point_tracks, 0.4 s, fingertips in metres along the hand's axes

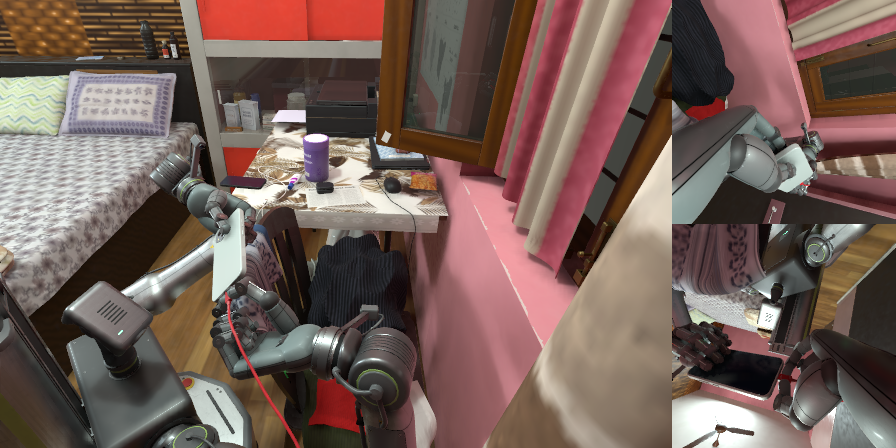R -162 94 523, -71 -70 6, -63 67 39, 0, tips 21 47 126, 23 70 129, 7 53 75, -12 51 66, -26 49 61. L -177 12 636, 28 42 -87, -82 -36 -44, 4, tips 19 -41 148, 25 -64 149, 5 -62 150, -15 -59 145, -33 -60 130. Camera 1400, 0 -84 -55
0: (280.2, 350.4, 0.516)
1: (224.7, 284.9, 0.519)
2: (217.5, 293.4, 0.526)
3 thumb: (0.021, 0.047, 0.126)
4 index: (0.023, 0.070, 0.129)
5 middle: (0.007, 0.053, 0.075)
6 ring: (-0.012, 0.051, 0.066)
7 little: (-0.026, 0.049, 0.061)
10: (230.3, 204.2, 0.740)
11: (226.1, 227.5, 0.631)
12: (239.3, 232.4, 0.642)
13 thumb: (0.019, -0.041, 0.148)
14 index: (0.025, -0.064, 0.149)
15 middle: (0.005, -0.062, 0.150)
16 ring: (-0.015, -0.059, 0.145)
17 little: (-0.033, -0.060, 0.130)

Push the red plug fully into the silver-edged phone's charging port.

0: (280.6, 347.5, 0.518)
1: (225.3, 282.6, 0.522)
2: (218.1, 291.1, 0.530)
3 thumb: (0.024, 0.064, 0.116)
4 index: (0.025, 0.051, 0.118)
7 little: (-0.025, 0.049, 0.062)
10: (230.6, 203.5, 0.742)
11: (227.6, 226.8, 0.634)
12: (238.5, 230.9, 0.642)
13 thumb: (0.019, -0.078, 0.131)
14 index: (0.023, -0.041, 0.138)
15 middle: (0.006, -0.053, 0.146)
16 ring: (-0.014, -0.055, 0.143)
17 little: (-0.032, -0.060, 0.130)
